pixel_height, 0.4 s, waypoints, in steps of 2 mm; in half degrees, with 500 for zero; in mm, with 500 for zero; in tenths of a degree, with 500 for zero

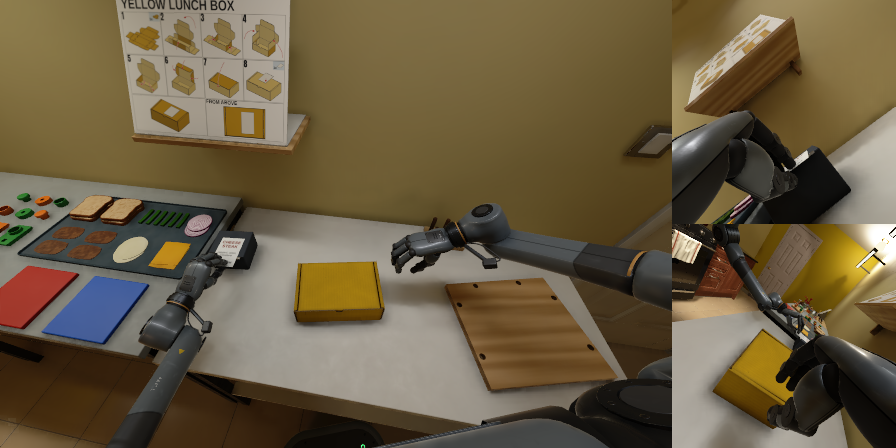R 190 556 370, -29 96 -2, -96 -29 0, 29, tips 16 24 124, 26 70 124, 6 70 125, -15 70 121. L -351 628 427, 16 61 77, -13 79 -60, 3, tips 17 -35 124, 24 -55 125, 6 -55 125, -13 -52 121. Base. Camera 1509, 0 72 69, 100 0 0

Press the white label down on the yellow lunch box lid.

R406267476500501500501t500500500i500499500m500500500r500500500 L217270443500500500497t501493498i499506498m500503499r500502499 B500500499
